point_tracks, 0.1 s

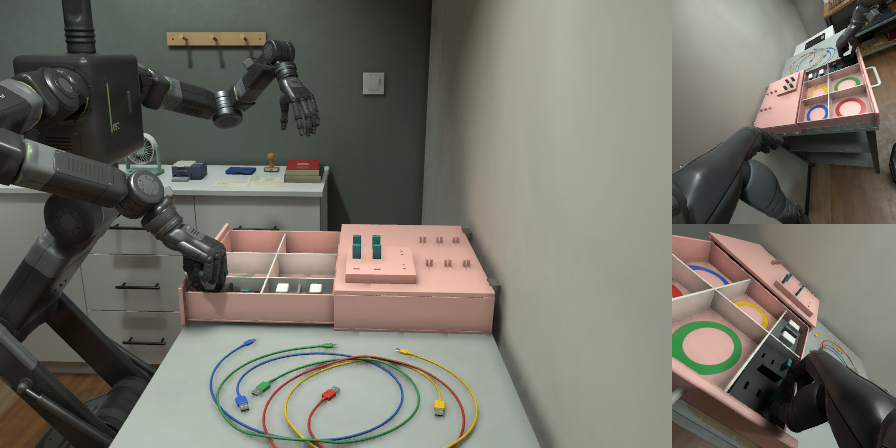R -241 126 1104, 4 96 29, 100 -3 -4, 4, tips 16 33 124, 17 59 125, 6 45 63, -10 43 56, -22 42 51. L -116 -260 1580, 0 95 31, -53 -26 81, 96, tips 15 12 123, 21 -106 124, 4 -106 125, -13 -107 122, -28 -104 102. Base. Camera 1324, 0 -95 -31
0: (201.6, 229.2, 1.069)
1: (202.2, 289.3, 1.105)
2: (214.5, 289.0, 1.104)
3: (0.016, 0.033, 0.124)
4: (0.017, 0.059, 0.125)
5: (0.006, 0.045, 0.063)
6: (-0.010, 0.043, 0.056)
7: (-0.022, 0.042, 0.051)
10: (291.5, 82.4, 1.543)
11: (282.8, 125.0, 1.627)
12: (303.0, 130.4, 1.533)
13: (0.015, 0.012, 0.123)
14: (0.021, -0.106, 0.124)
15: (0.004, -0.106, 0.125)
16: (-0.013, -0.107, 0.122)
17: (-0.028, -0.104, 0.102)
base: (0.000, 0.000, 0.000)

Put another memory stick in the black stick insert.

0: (201.8, 228.9, 1.068)
1: (203.3, 289.2, 1.103)
2: (213.8, 288.9, 1.102)
3: (0.019, 0.058, 0.114)
4: (0.020, 0.036, 0.115)
6: (-0.011, 0.043, 0.056)
10: (291.5, 82.4, 1.543)
11: (282.7, 125.0, 1.627)
12: (303.0, 130.3, 1.533)
